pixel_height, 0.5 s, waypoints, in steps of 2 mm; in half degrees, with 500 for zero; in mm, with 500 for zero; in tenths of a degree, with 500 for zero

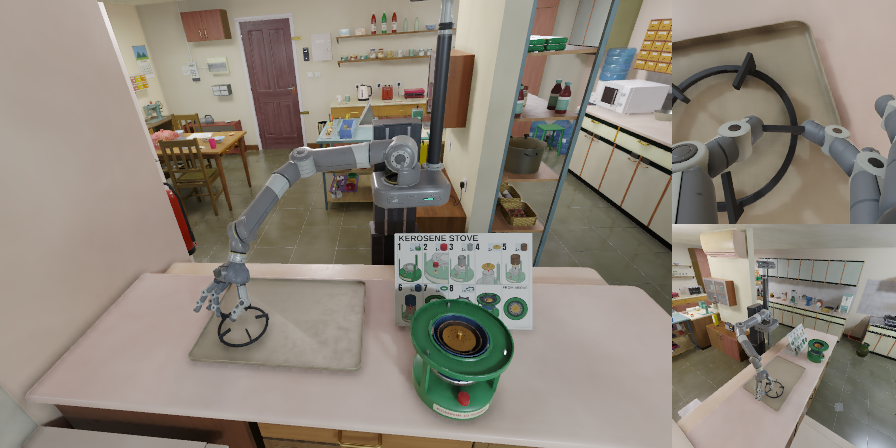R -423 788 797, -24 80 -55, -92 -1 38, 35, tips 0 -32 175, 30 95 176, 0 27 177, -30 95 176. Base. Camera 1761, -3 51 86, 100 7 0

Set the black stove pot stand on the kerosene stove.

R232296527500502499485t500526491i500500500m500461483r500500500 B500500500
